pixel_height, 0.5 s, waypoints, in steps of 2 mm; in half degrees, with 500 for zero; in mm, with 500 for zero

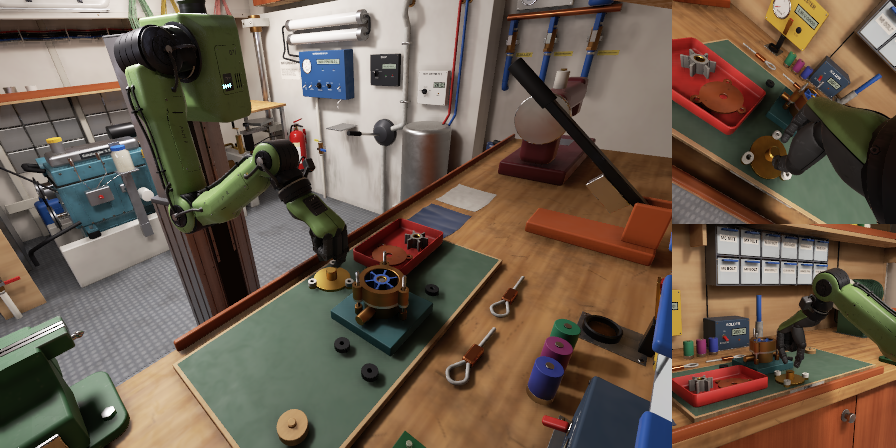R -36 381 549, -1 100 -1, 76 0 -65, 13, tips 15 27 124, 15 67 125, 6 43 74, -10 40 66. Camera 1347, -3 48 88, 100 6 0

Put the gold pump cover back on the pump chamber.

R329266472500500500503t500498501i500503501m500500500r500500499
